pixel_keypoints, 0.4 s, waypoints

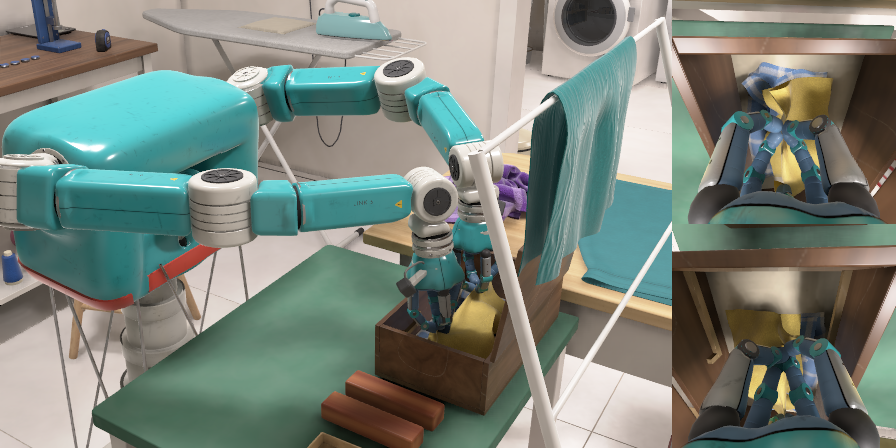R 158 155 1215, 12 92 36, -19 -33 92, 0, tips 0 -2 115, 9 0 120, 0 4 127, -6 0 128. L 235 103 1318, 9 92 39, 98 -16 15, 1, tips 0 5 118, 11 0 116, 0 -9 120, -6 0 120. Base. Camera 737, -1 -90 -44

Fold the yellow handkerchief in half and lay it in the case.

R596560506604670506600662506t500515487i467500467m500449443r553500443 L638508507644604506635607506t500479483i475500481m500536466r535500464 B500500500
